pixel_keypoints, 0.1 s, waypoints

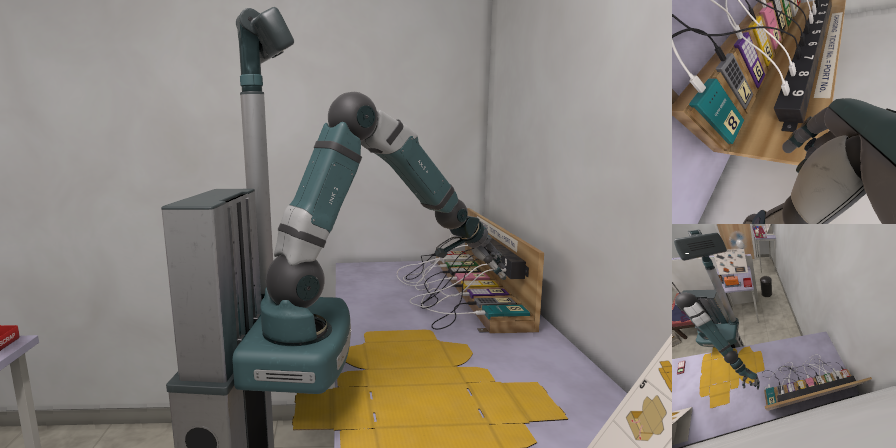R 431 119 1202, 64 77 -4, 31 -21 93, 49, tips 15 3 124, 15 90 126, 7 44 75. Base. Camera 580, -3 -98 -20

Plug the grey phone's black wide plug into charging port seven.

R635517484665577479665563485t500501500i500500500m500500500 B500500500
